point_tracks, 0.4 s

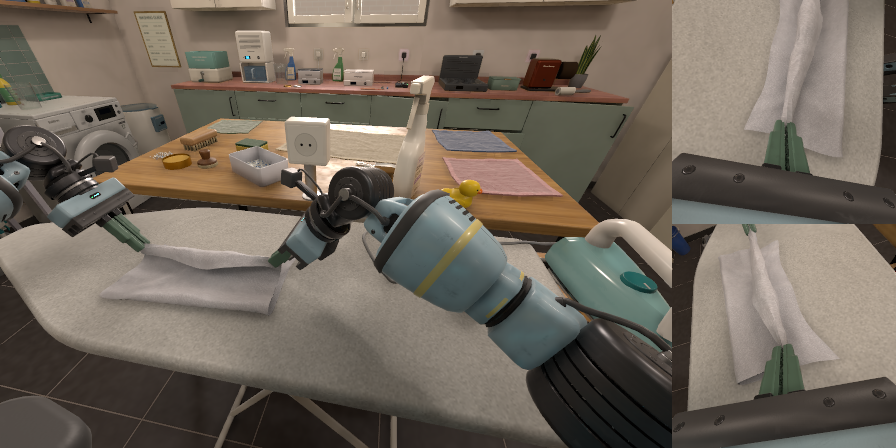R -104 61 483, -67 50 55, 26 -54 80, 1. L -382 38 526, 56 73 39, -17 56 -81, 2. Camera 1322, 0 -82 -57
0: (319.6, 223.7, 0.416)
1: (274.1, 261.0, 0.474)
2: (279.4, 253.4, 0.491)
10: (81.7, 194.5, 0.479)
11: (134.2, 245.8, 0.517)
12: (142.7, 239.0, 0.535)

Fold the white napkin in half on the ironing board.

0: (325.3, 227.5, 0.442)
1: (281.3, 260.1, 0.502)
2: (286.1, 253.4, 0.518)
10: (94.8, 198.8, 0.498)
11: (144.8, 247.8, 0.536)
12: (152.1, 241.6, 0.553)
